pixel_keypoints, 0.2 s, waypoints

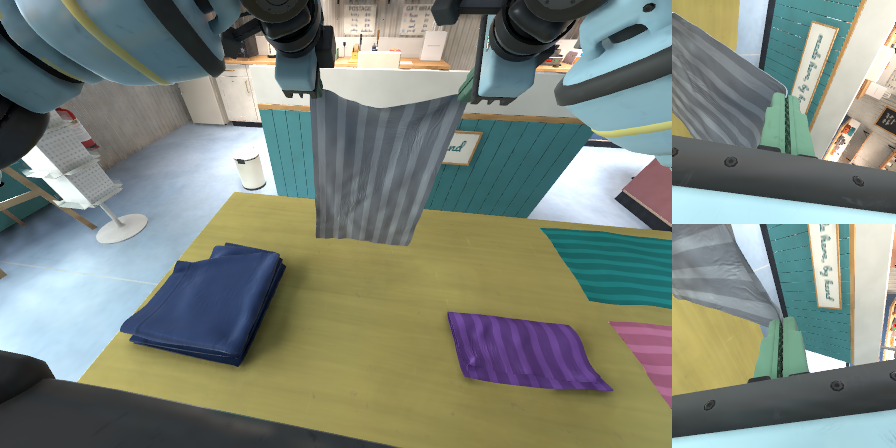R 214 -216 366, 11 -5 99, 9 -99 -6, 2. L -36 -240 395, 12 -4 99, 9 -99 -5, 2. Base. Head 8 43. Camera 1367, 0 -73 -69

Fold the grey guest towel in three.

R686209463632307475632291475 L457208467478285477477300477 B465500500 E500500
